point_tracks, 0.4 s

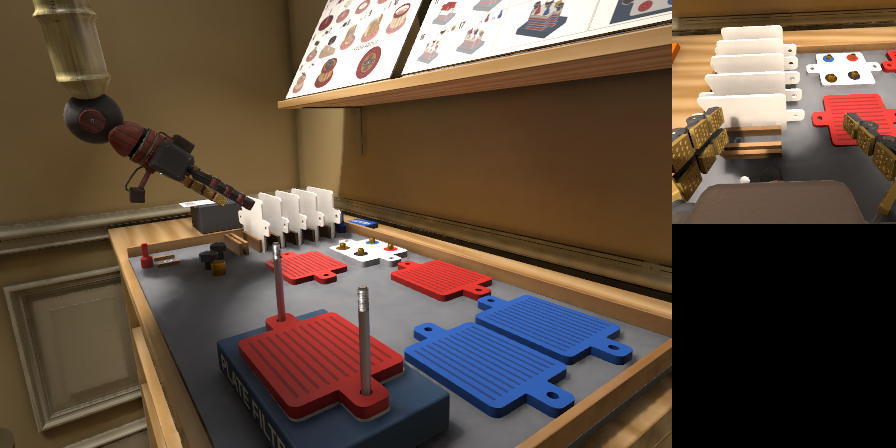R -189 -44 800, 71 45 53, 52 16 -84, 132. Camera 252, -4 -97 -23
0: (183.2, 168.6, 0.735)
1: (227.2, 196.6, 0.863)
2: (252.7, 205.5, 0.736)

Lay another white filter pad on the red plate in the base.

0: (176.3, 170.1, 0.782)
1: (221.3, 191.2, 0.911)
2: (245.0, 198.6, 0.785)
